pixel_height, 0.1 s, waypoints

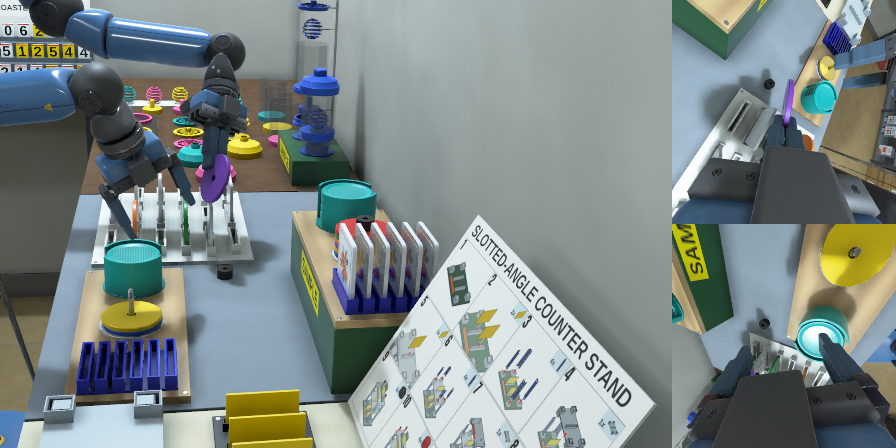R -252 492 1265, 32 91 26, -79 40 -45, 94. L -193 471 1462, -2 75 -66, -79 -41 -45, 7. Base. Camera 630, 2 37 93, 100 -5 0

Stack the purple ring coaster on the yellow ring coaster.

R175173174518473470500 L194168158481470533493 B500499500
